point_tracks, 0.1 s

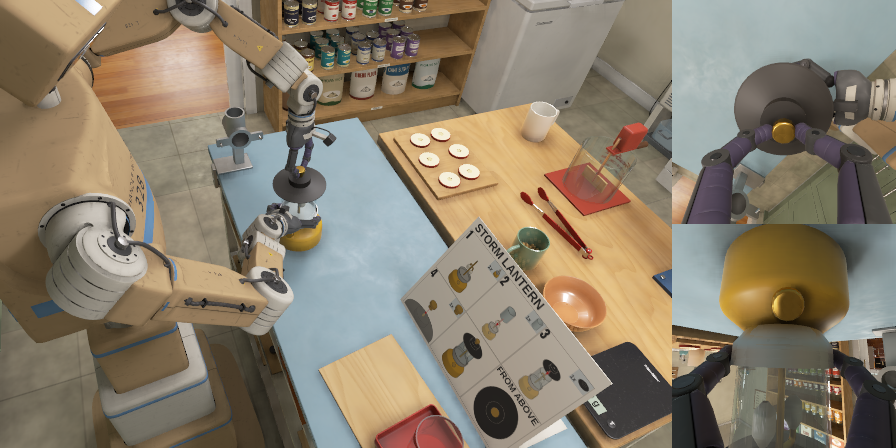R -103 -30 1321, 26 -22 94, -93 -32 19, 93, tips 0 -57 146, 0 53 146. L -89 -135 1211, -8 66 74, -44 65 -62, 19, tips 0 18 145, 0 -18 146. Base. Camera 1059, 8 -67 -74
0: (280.0, 221.5, 1.208)
1: (316.0, 218.4, 1.310)
2: (277.2, 205.2, 1.331)
3: (0.000, -0.057, 0.146)
4: (0.000, 0.053, 0.146)
10: (300.0, 128.6, 1.122)
11: (295.0, 172.7, 1.199)
12: (302.7, 163.4, 1.224)
13: (0.000, 0.018, 0.145)
14: (0.000, -0.018, 0.146)
base: (0.000, 0.000, 0.000)

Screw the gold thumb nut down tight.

0: (280.4, 221.7, 1.208)
1: (313.7, 217.6, 1.312)
2: (280.2, 206.2, 1.330)
3: (0.000, -0.042, 0.147)
4: (0.000, 0.027, 0.145)
10: (299.8, 128.7, 1.122)
11: (294.6, 173.6, 1.198)
12: (302.6, 162.8, 1.226)
13: (0.000, 0.022, 0.145)
14: (0.000, -0.022, 0.146)
